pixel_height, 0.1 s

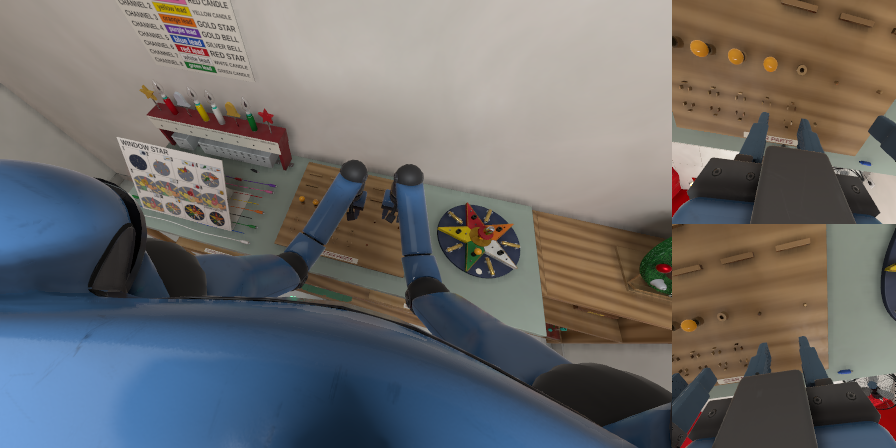R 202 747 410, 0 100 0, 96 0 -27, 42. L 50 747 424, 0 100 0, 97 0 -25, 42. Base. Camera 881, 0 89 45, 100 0 0

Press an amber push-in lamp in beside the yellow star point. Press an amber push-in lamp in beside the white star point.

R391215134500500500500 L349212134500500500500 B500548500
